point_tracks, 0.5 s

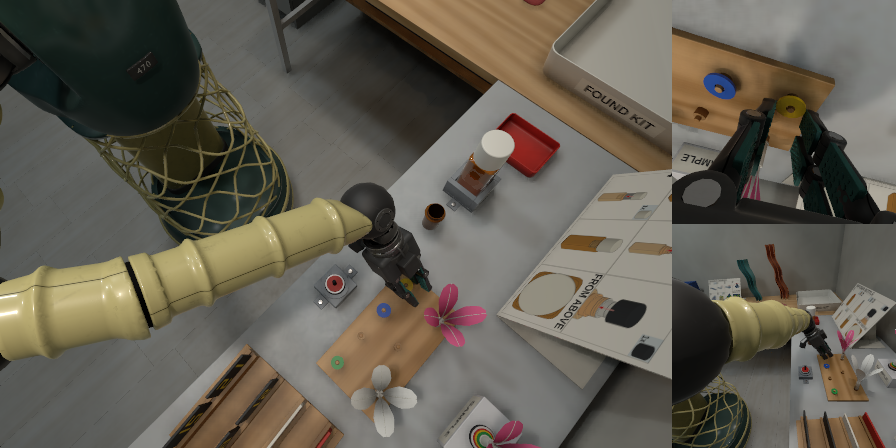R 146 122 733, 43 62 66, 68 -70 21, 28. Camera 784, -5 -34 -94
0: (389.9, 250.8, 0.653)
1: (402.9, 295.1, 0.728)
2: (418.7, 277.0, 0.737)

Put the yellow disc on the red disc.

0: (381.2, 247.3, 0.633)
1: (396.0, 292.5, 0.708)
2: (411.1, 275.4, 0.717)
